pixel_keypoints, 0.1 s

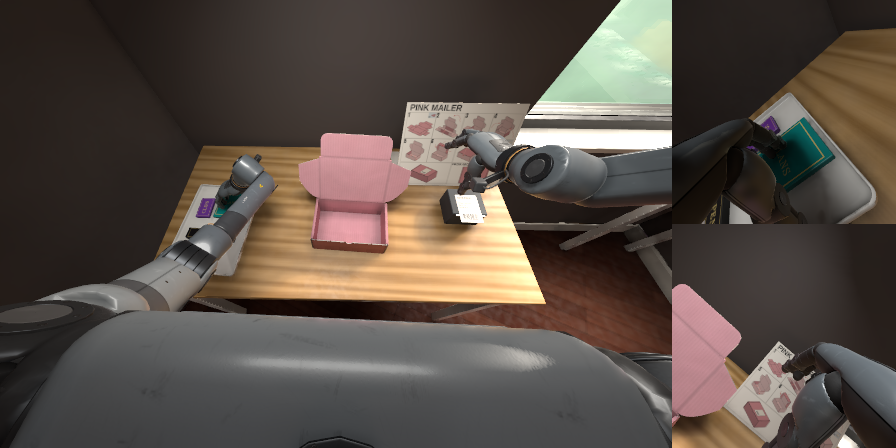R 292 -137 534, -2 19 98, -7 -98 19, 96, tips 17 -13 122, 29 105 124, 6 107 124, -18 107 121. L -368 -90 856, 1 49 87, 100 7 -5, 96, tips 17 11 122, 29 -104 124, 6 -104 126, -18 -105 121. Base. Head 3 61. Camera 1541, 0 -48 -88

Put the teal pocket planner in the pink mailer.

R656371500t500500500i500502499m500500500r500500500 L382423470412458473382455475t500500500i500500500m500502500r500500500 B500500500
